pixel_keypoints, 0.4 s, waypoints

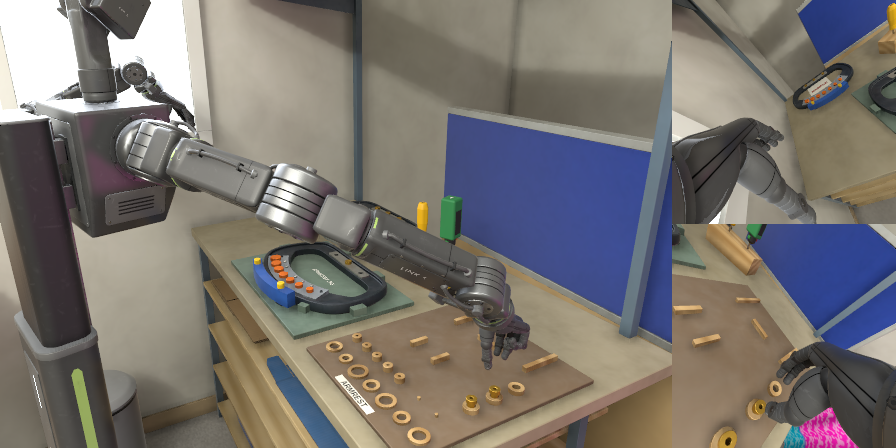R 272 228 892, 2 94 34, 69 -26 67, 31, tips 13 18 104, 20 61 105, 5 61 105, -9 34 55, -18 33 50. L -470 -279 1547, 3 94 33, -75 24 -62, 81, tips 13 10 103, 18 -89 104, 3 -90 105, -11 -90 102, -24 -88 86. Base. Camera 609, -2 -94 -33

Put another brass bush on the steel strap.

R669628482655731485670714479t500500500i500500500m500500500r500500500l500500499 L336297500 B500500500
